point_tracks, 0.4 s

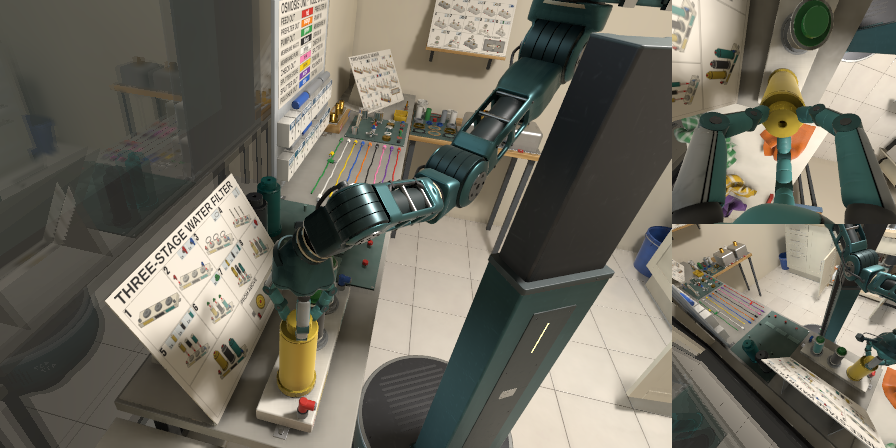R -58 157 649, -9 82 56, 91 30 -30, 32, tips 0 -27 151, 21 12 151, -20 11 151. Base. Camera 697, 9 -82 -56
0: (302.8, 262.3, 0.582)
1: (286.0, 312.6, 0.657)
2: (314.1, 324.3, 0.641)
3: (0.000, -0.027, 0.151)
4: (0.021, 0.012, 0.151)
5: (-0.020, 0.011, 0.151)
base: (0.000, 0.000, 0.000)

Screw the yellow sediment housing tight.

0: (301.4, 262.1, 0.583)
1: (291.2, 311.0, 0.661)
2: (305.9, 324.3, 0.640)
3: (0.000, 0.000, 0.138)
4: (-0.010, -0.006, 0.131)
5: (0.010, -0.006, 0.131)
